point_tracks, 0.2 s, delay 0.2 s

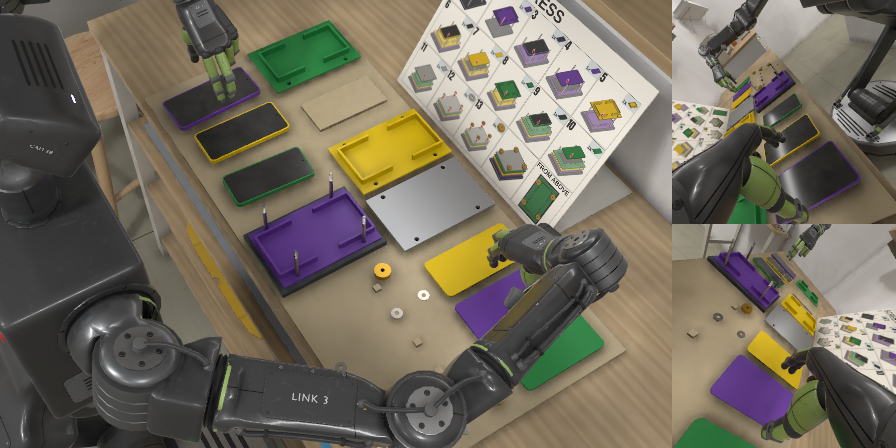R 268 85 1317, 10 53 84, -52 -69 50, 82, tips 15 -1 125, 24 95 126, 6 96 125, -10 40 66, -22 39 59. L -218 -257 1548, 2 58 81, -56 -67 49, 94, tips 15 8 124, 24 -101 125, 7 -101 126, -10 -40 66, -21 -39 59. Base. Camera 1191, 0 -58 -81
0: (524.3, 238.1, 1.216)
1: (539.8, 306.3, 1.291)
2: (496.6, 256.0, 1.342)
3: (0.015, -0.001, 0.125)
4: (0.024, 0.095, 0.126)
5: (0.006, 0.096, 0.125)
6: (-0.010, 0.040, 0.066)
7: (-0.022, 0.039, 0.059)
10: (198.3, 20.6, 1.450)
11: (192.7, 54.9, 1.576)
12: (225.0, 93.5, 1.519)
13: (0.015, 0.008, 0.124)
14: (0.024, -0.101, 0.125)
15: (0.007, -0.101, 0.126)
16: (-0.010, -0.040, 0.066)
17: (-0.021, -0.039, 0.059)
base: (0.000, 0.000, 0.000)

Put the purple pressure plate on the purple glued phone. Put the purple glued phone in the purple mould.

0: (524.4, 238.2, 1.216)
1: (539.9, 306.5, 1.291)
2: (496.6, 256.0, 1.342)
3: (0.015, -0.002, 0.125)
4: (0.024, 0.096, 0.126)
5: (0.006, 0.095, 0.125)
6: (-0.010, 0.040, 0.067)
10: (197.3, 21.4, 1.464)
11: (191.5, 54.9, 1.590)
12: (223.4, 93.5, 1.535)
17: (-0.021, -0.039, 0.060)
